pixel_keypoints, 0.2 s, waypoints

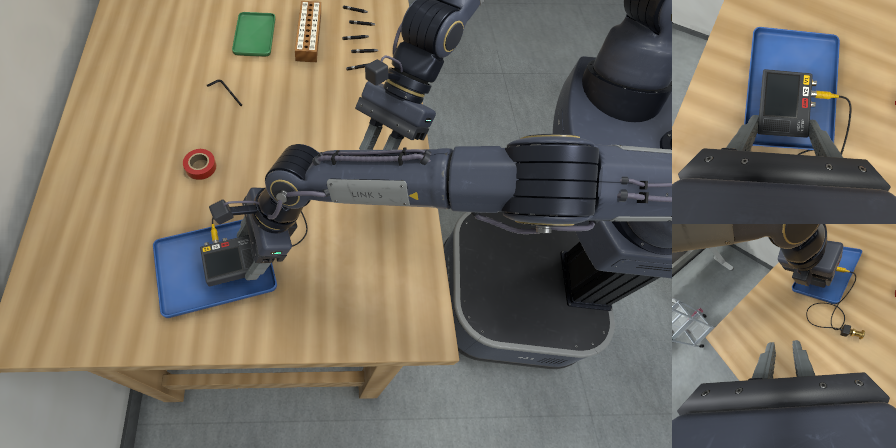R 56 -94 750, -37 84 41, -74 -53 42, 24. L -151 51 794, -43 52 74, -27 -85 44, 69. Camera 775, 3 -46 -89

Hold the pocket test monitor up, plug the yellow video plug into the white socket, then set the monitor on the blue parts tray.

R564308500 L435489508408514504417574510
